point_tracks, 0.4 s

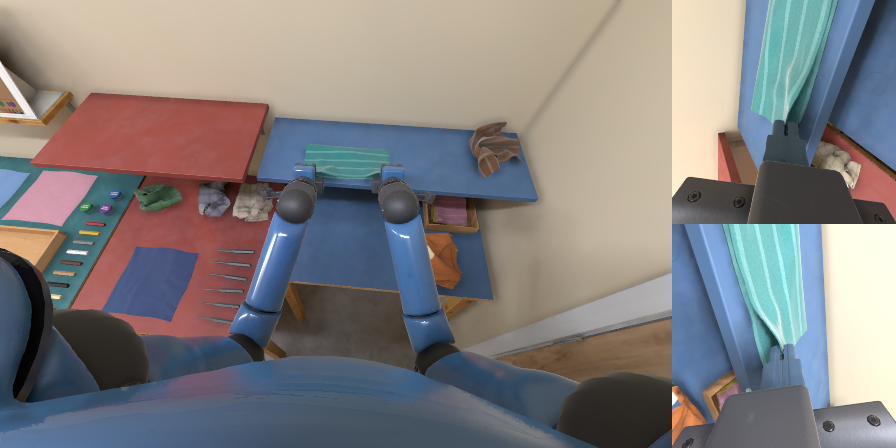R 137 -140 783, 3 -47 88, 2 -88 -47, 2. L -70 -142 784, 6 -47 88, -3 88 47, 2. Base. Camera 1755, 0 -52 -86
0: (391.2, 187.9, 0.677)
1: (384.4, 175.9, 0.788)
2: (385.2, 168.2, 0.778)
10: (302.6, 187.2, 0.678)
11: (309.6, 175.3, 0.789)
12: (309.5, 167.6, 0.779)
base: (0.000, 0.000, 0.000)

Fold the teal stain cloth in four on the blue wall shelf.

0: (391.2, 189.3, 0.679)
1: (384.4, 176.4, 0.789)
2: (385.2, 169.2, 0.779)
10: (302.3, 188.2, 0.680)
11: (309.5, 175.5, 0.790)
12: (309.5, 168.6, 0.780)
